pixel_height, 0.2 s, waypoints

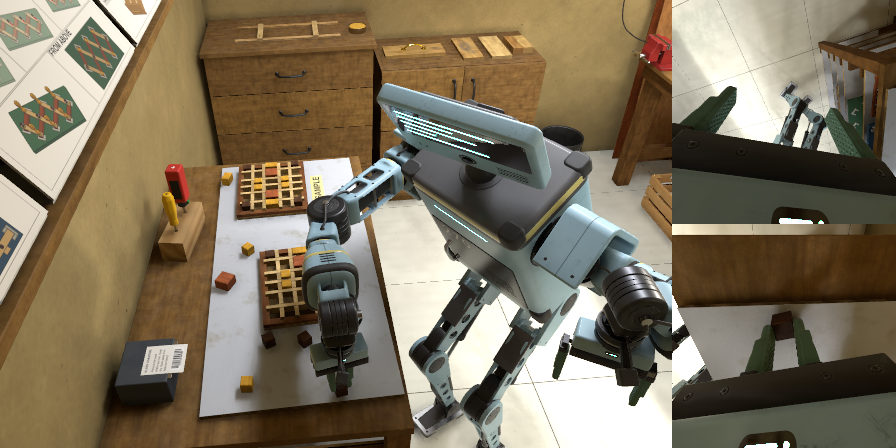R -21 1010 708, 0 100 0, -95 0 -30, 24. L 410 808 555, 0 100 0, -90 -1 44, 110. Base. Camera 1057, -2 63 78, 100 3 0

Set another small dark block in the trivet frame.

R339380053500500500490 B500500500
